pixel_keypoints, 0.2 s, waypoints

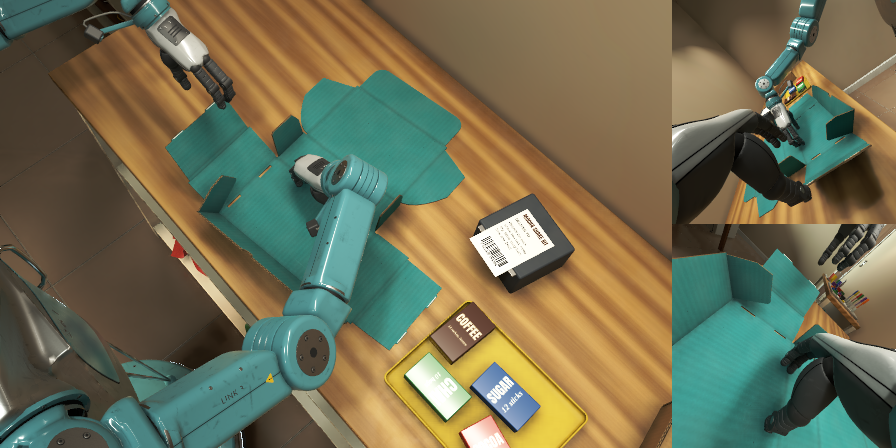R -38 -49 1198, 2 41 91, -59 -73 34, 70, tips 4 2 123, 21 89 125, 4 85 125. L -222 -222 1122, 19 53 82, -79 -41 45, 72, tips 16 -3 124, 21 -90 126, 4 -90 125. Base. Camera 1858, -2 -43 -90

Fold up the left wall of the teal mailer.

R466408517485485513455430515t502506501i500501500m499517502 L329215518347291510375306516t500488500i500511500m500512500 B500500500
